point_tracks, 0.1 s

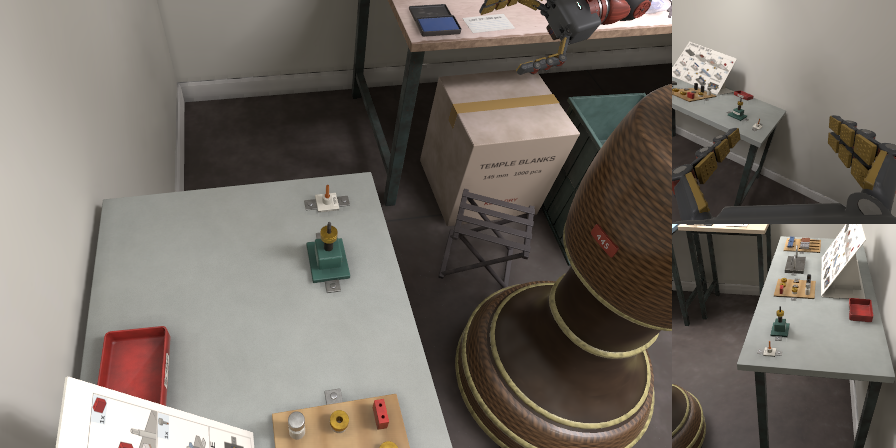R 297 -337 940, -93 33 -18, -37 -90 24, 131. Camera 748, 4 -62 -79
0: (556.7, 18.5, 0.962)
1: (519.0, 70.6, 0.923)
2: (481.9, 2.4, 0.958)

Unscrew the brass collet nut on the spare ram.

0: (545.2, 17.3, 0.955)
1: (511.6, 65.2, 0.913)
2: (475.1, 19.9, 0.943)
